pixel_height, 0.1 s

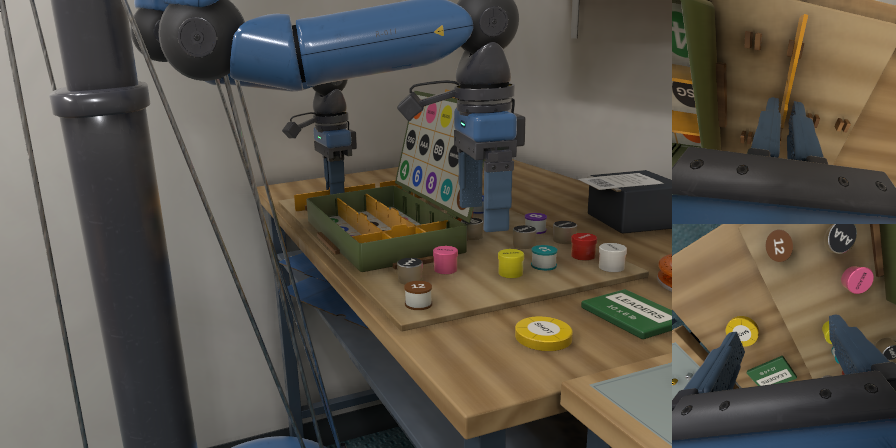R 169 239 767, 0 100 0, -9 0 100, 94. L -22 331 1256, 0 100 0, -32 0 95, 14. Base. Camera 376, -2 31 95, 100 6 0

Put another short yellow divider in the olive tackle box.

R482208137 L334189043 B500500500
